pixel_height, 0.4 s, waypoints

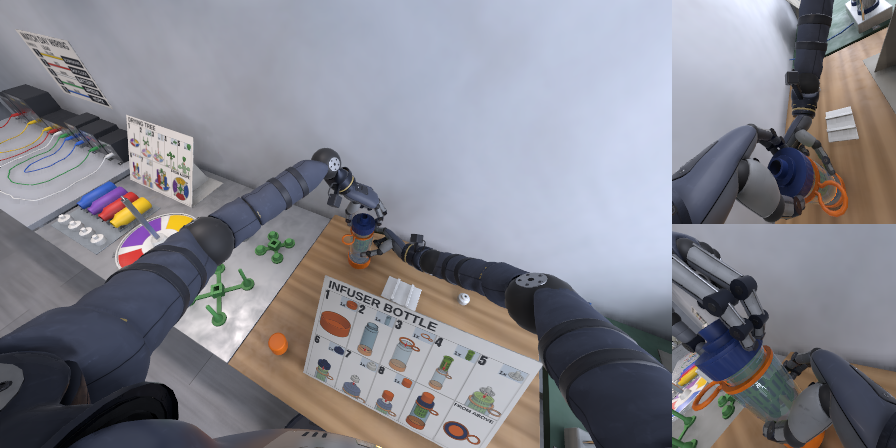R 91 659 490, -92 39 3, 4 0 100, 62, tips 15 7 124, 24 85 125, 7 84 125, -10 43 56, -22 42 51. L 80 552 489, -1 100 0, -100 -1 -2, 62, tips 16 -9 124, 24 -86 126, 6 -87 125, -10 -42 56, -22 -42 51. Base. Camera 752, 0 75 66, 100 0 0

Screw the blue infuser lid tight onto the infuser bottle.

R363243093500500500485t503544490i498477496m499478495r500500500l501499500 L363221200499563499485t498482498i499509500m500509499r500499499l501501500 B500500500
